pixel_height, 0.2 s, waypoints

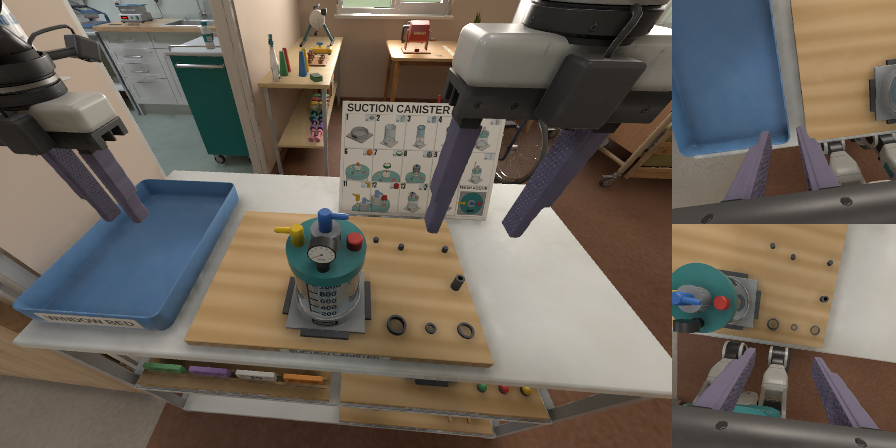R 150 191 197, 0 100 1, 100 0 -7, 75. L -325 261 288, 0 100 1, 100 1 -7, 34. Base. Head 3 45. Camera 506, 0 71 71, 100 0 0

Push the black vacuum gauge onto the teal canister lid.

done
